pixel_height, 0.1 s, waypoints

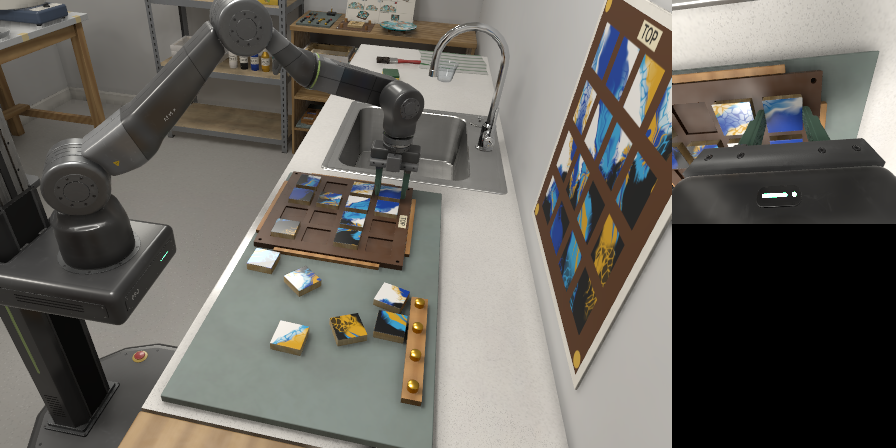R 161 599 990, 0 100 0, 98 0 -20, 51. Base. Camera 642, 3 58 82, 100 -5 0

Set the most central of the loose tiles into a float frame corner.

R389191043500501500489 B500500500
